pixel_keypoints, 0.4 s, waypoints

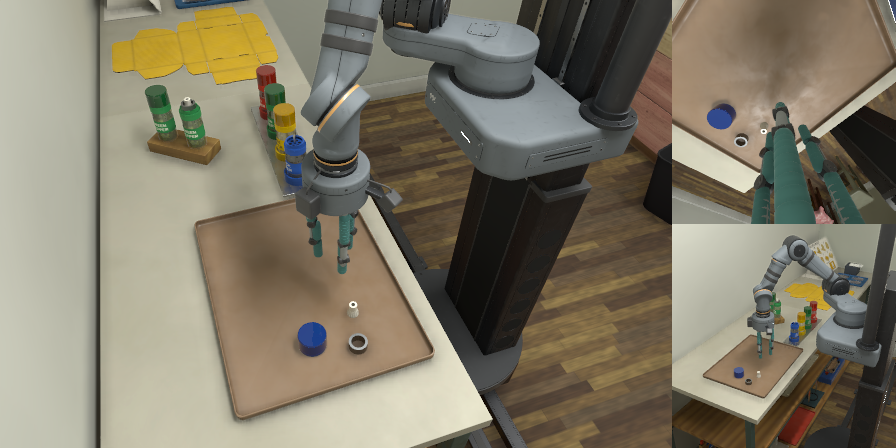R 0 49 883, 0 69 73, -31 -69 65, 48. Base. Camera 766, 0 -70 -71

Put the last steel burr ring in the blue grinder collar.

R520570440524664443511614447 B500500500
